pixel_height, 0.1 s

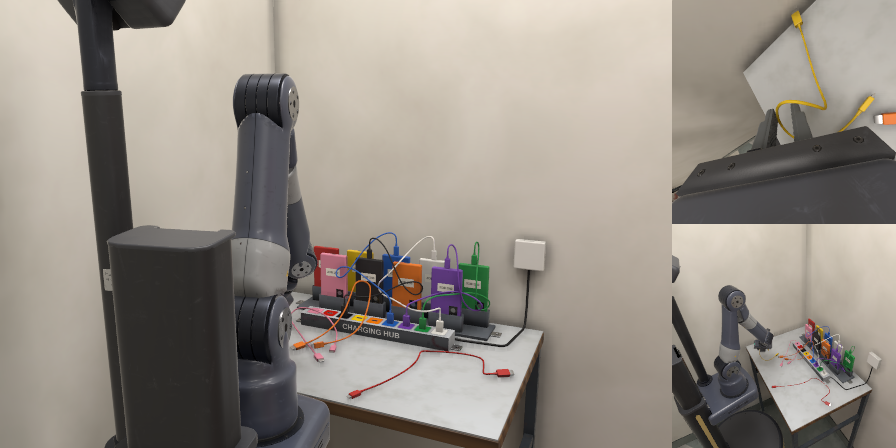R -206 514 1239, -56 79 24, 66 25 71, 22. Base. Camera 590, 0 22 97, 100 1 0

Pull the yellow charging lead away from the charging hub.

R242329075500500500478 B500500500
